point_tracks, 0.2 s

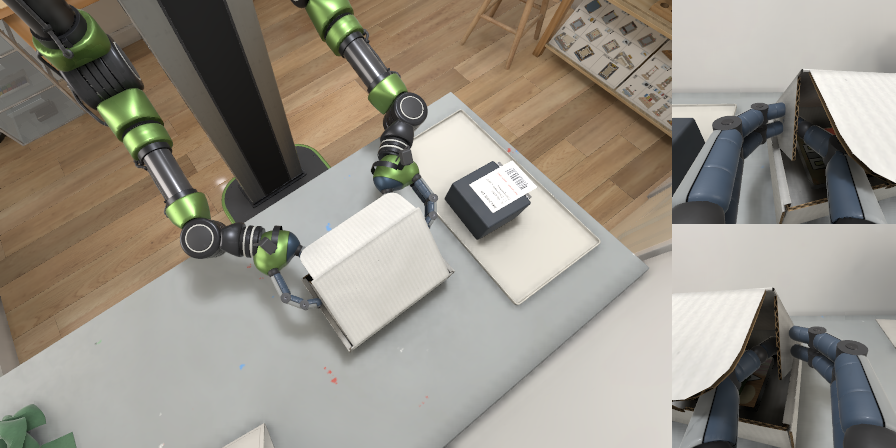R -27 127 599, 73 66 -17, -69 69 -24, 9, tips 0 -12 143, 12 14 144, -12 14 144. L 160 5 634, 38 89 -24, -93 36 -10, 0, tips 0 8 143, 12 -5 144, -12 -7 144. Base. Camera 1497, -6 -38 -92
0: (273.1, 248.7, 0.620)
1: (325.6, 288.5, 0.602)
2: (314.3, 300.5, 0.595)
3: (0.000, -0.012, 0.143)
4: (0.012, 0.014, 0.144)
5: (-0.012, 0.014, 0.144)
10: (393.2, 170.8, 0.664)
11: (415.1, 227.3, 0.633)
12: (424.7, 223.5, 0.635)
13: (0.000, 0.008, 0.143)
14: (0.012, -0.005, 0.144)
15: (-0.012, -0.007, 0.144)
base: (0.000, 0.000, 0.000)

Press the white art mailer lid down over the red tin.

0: (256.4, 235.6, 0.627)
1: (311.1, 271.0, 0.615)
2: (296.3, 287.1, 0.604)
3: (0.000, -0.018, 0.145)
4: (0.012, 0.017, 0.147)
5: (-0.012, 0.017, 0.146)
10: (393.7, 171.8, 0.665)
11: (415.1, 228.4, 0.636)
12: (424.7, 224.6, 0.638)
13: (0.000, -0.016, 0.128)
14: (0.012, 0.016, 0.134)
15: (-0.012, 0.005, 0.138)
